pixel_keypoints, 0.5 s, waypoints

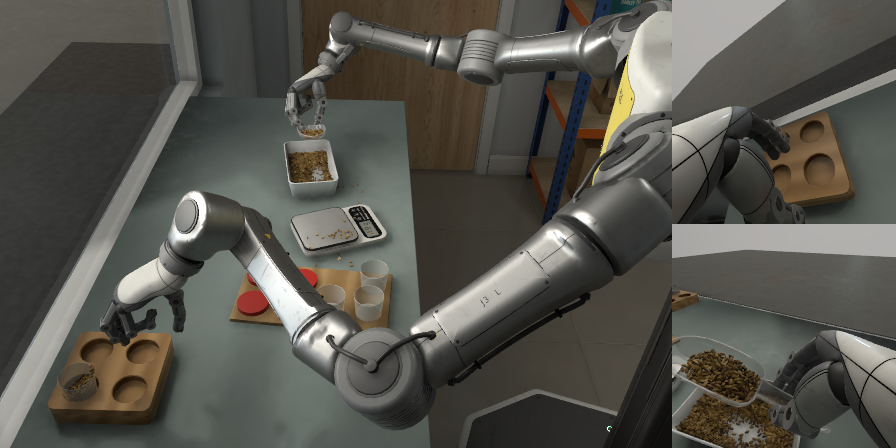R -66 -238 1549, 7 99 8, -99 8 -8, 15, tips 16 35 134, 26 66 135, 7 66 135, -11 47 60. L -293 165 1019, -2 79 61, 96 -17 24, 66, tips 12 -10 134, 26 -92 135, 7 -92 135, -11 -44 71. Base. Camera 863, 0 -79 -61

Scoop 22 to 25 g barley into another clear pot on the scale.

R468277500476352499468352500t499524491i498488496m499489495r500499500 L384533553418615538364614560t500500500i500500500m500500500r500500499 B500500500
